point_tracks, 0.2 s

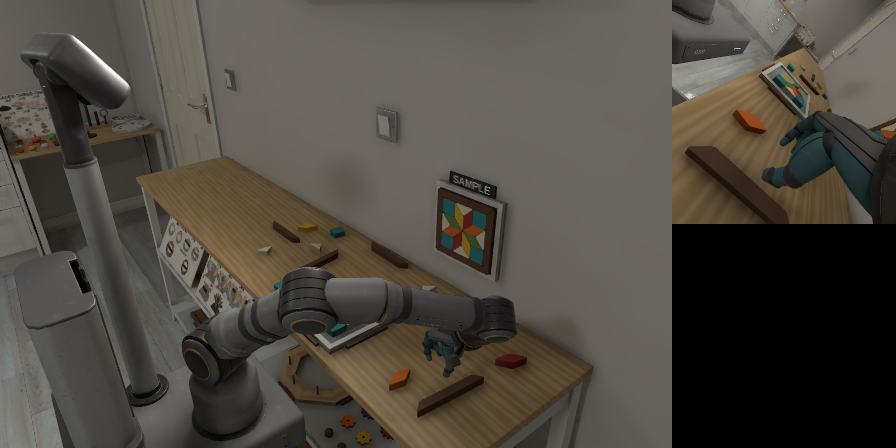R 203 279 994, 2 87 50, -50 -42 75, 24, tips 13 14 104, 13 65 105, 5 37 62. Base. Camera 764, -5 -90 -44
0: (442.1, 316.4, 0.934)
1: (444.0, 370.1, 0.977)
2: (429.5, 356.1, 1.010)
3: (0.013, 0.014, 0.104)
4: (0.013, 0.065, 0.105)
5: (0.005, 0.037, 0.062)
base: (0.000, 0.000, 0.000)

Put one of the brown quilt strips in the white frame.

0: (453.5, 326.7, 0.918)
1: (456.3, 381.8, 0.958)
2: (441.4, 367.5, 0.992)
3: (0.012, 0.014, 0.105)
